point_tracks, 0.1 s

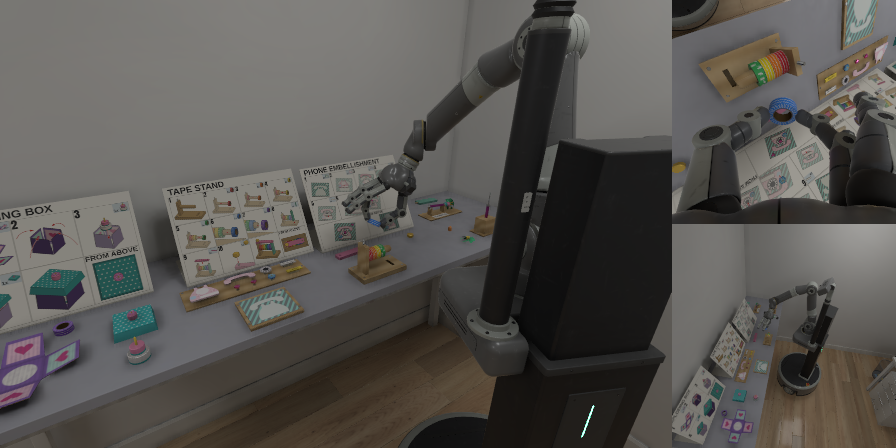R 123 -20 1113, -47 84 26, -87 -38 -33, 34, tips 0 -31 176, 30 98 175, 0 26 177, -30 97 175. Base. Camera 583, -1 -92 -39
0: (395.2, 182.2, 1.081)
1: (382.4, 219.7, 1.121)
2: (367.8, 212.9, 1.104)
3: (0.000, -0.031, 0.176)
4: (0.030, 0.098, 0.175)
5: (0.000, 0.026, 0.177)
6: (-0.030, 0.097, 0.175)
base: (0.000, 0.000, 0.000)

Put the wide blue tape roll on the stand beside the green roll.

0: (406.1, 185.3, 1.102)
1: (388.7, 221.2, 1.123)
2: (378.2, 214.2, 1.120)
3: (0.000, -0.018, 0.172)
4: (0.030, 0.097, 0.175)
5: (0.000, 0.006, 0.171)
6: (-0.030, 0.094, 0.177)
